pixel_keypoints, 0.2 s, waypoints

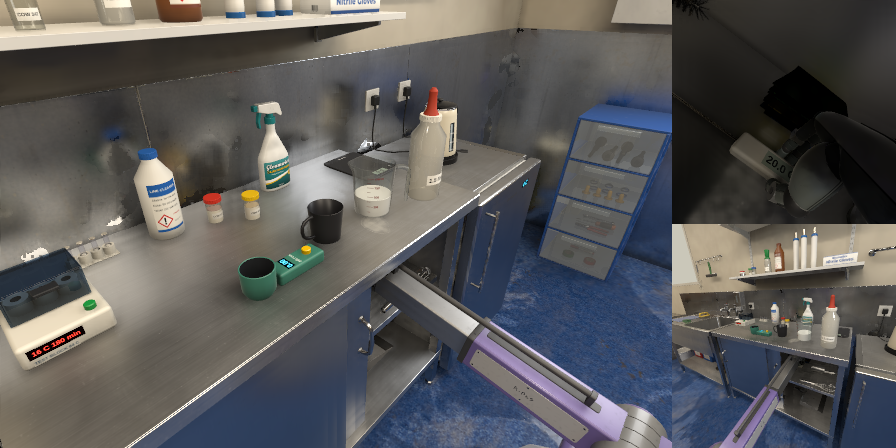R -46 249 1313, -7 91 42, -78 -31 54, 27, tips 16 26 121, 21 67 123, 4 67 122, -12 66 119, -27 65 108. Camera 1440, -1 -86 -50

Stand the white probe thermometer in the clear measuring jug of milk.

R491561491490609500482603492t502521493i500487497m500495498r500497499l500500500
